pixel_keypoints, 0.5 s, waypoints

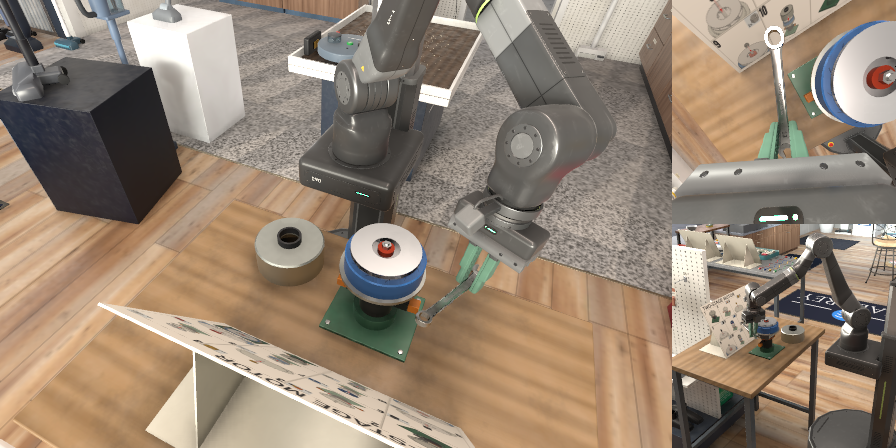R 198 81 567, -14 77 62, -66 -54 52, 14. Base. Camera 614, 4 -72 -69

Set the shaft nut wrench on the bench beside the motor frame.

R656558695634641670623631651 B500500500
